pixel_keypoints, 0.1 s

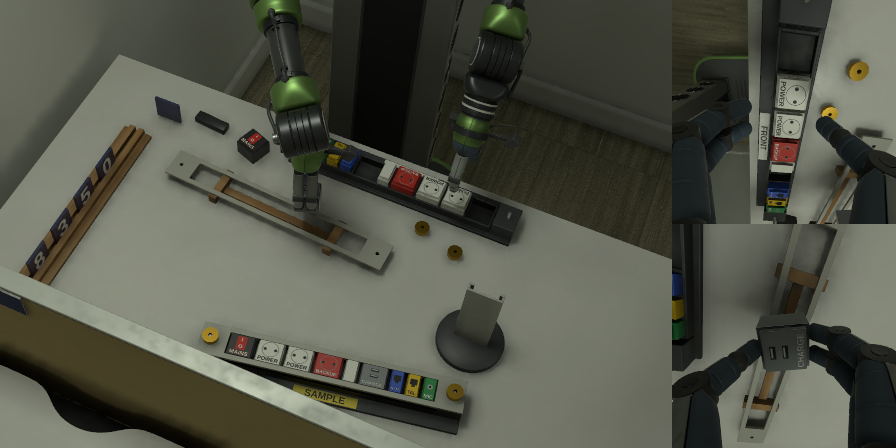R -50 -59 1759, -2 63 78, -9 77 -63, 40, tips 0 -28 145, 12 29 146, -12 28 147. L 227 -99 1780, -4 55 84, -39 76 -52, 60, tips 0 39 145, 12 -38 147, -12 -38 146. Base. Camera 1543, 4 -54 -84

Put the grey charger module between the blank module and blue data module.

R484364508479422504491445511t500514496i500488497m500487497 L634354500615442499631391501t500500500i500500500m500500500 B500500500
